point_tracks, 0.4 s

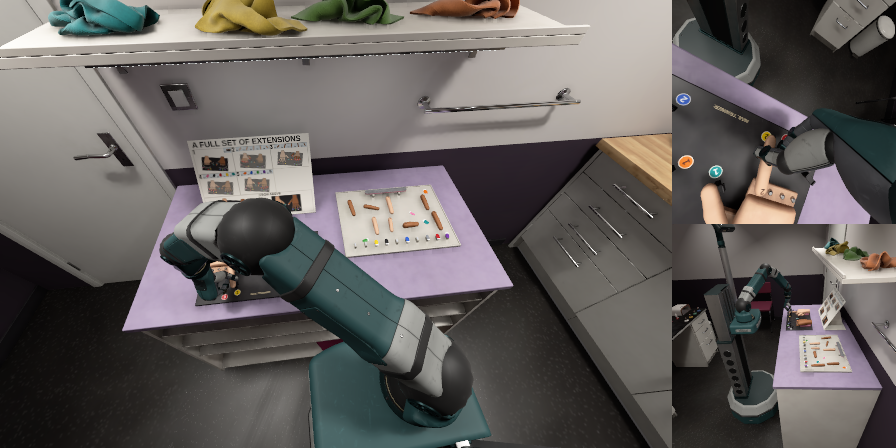R -337 173 780, 8 2 100, -15 99 -1, 0, tips 45 37 122, 21 49 122, 6 40 64. Base. Head -9 52. Camera 781, 0 -62 -78
0: (200.7, 289.1, 0.660)
1: (225.1, 276.5, 0.780)
2: (224.1, 283.0, 0.780)
3: (0.045, 0.037, 0.122)
4: (0.021, 0.049, 0.122)
5: (0.006, 0.040, 0.064)
base: (0.000, 0.000, 0.000)
head: (-0.151, 0.902)

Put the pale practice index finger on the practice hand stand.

0: (201.1, 286.0, 0.673)
1: (225.3, 274.1, 0.792)
2: (224.1, 280.5, 0.792)
3: (0.040, 0.040, 0.122)
4: (0.021, 0.047, 0.121)
head: (-0.148, 0.901)
